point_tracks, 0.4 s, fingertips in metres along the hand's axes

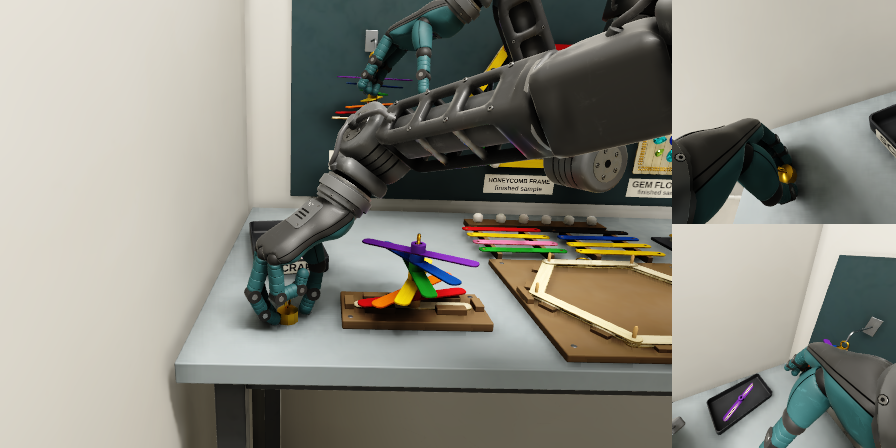R 87 -212 771, -31 95 2, -69 -25 68, 96, tips 15 -12 123, 21 106 124, 4 106 125, -13 107 122. L -57 100 605, -3 95 31, 89 -11 43, 27, tips 15 -25 125, 23 -67 126, 6 -68 126, -10 -40 66. Camera 300, 3 -95 -31
0: (416.9, 9.6, 0.768)
1: (422.5, 87.0, 0.731)
2: (364.4, 82.6, 0.810)
3 thumb: (0.015, -0.012, 0.123)
4 index: (0.021, 0.106, 0.124)
5 middle: (0.004, 0.106, 0.125)
6 ring: (-0.013, 0.107, 0.122)
10: (288.1, 210.6, 0.568)
11: (305.6, 302.5, 0.615)
12: (269.0, 309.6, 0.595)
13 thumb: (0.015, -0.025, 0.125)
14 index: (0.023, -0.067, 0.126)
15 middle: (0.006, -0.068, 0.126)
16 ring: (-0.010, -0.040, 0.066)

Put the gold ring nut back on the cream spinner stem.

0: (416.9, 9.6, 0.768)
1: (422.5, 87.0, 0.731)
2: (364.5, 82.6, 0.810)
10: (288.1, 212.4, 0.568)
11: (297.3, 305.7, 0.611)
12: (277.5, 309.5, 0.600)
13 thumb: (0.015, -0.033, 0.123)
14 index: (0.023, -0.059, 0.125)
15 middle: (0.006, -0.062, 0.124)
16 ring: (-0.010, -0.040, 0.065)
